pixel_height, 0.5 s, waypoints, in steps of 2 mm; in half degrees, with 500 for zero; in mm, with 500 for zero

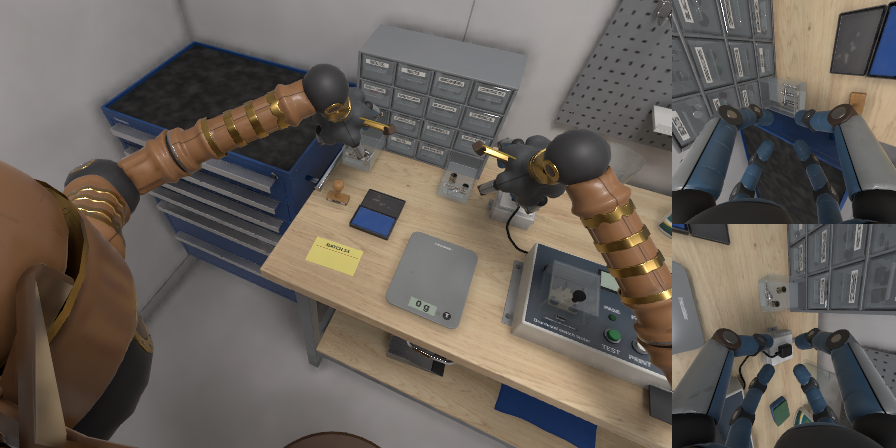R 382 589 570, 13 78 61, 92 -32 22, 49, tips 0 -34 179, 35 0 179, 0 35 179, -35 0 179. L 39 592 734, 20 79 58, 39 48 -79, 50, tips 0 35 179, 34 0 179, 0 -35 179, -35 0 179. Camera 1667, 0 80 60, 100 0 0

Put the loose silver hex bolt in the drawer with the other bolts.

done
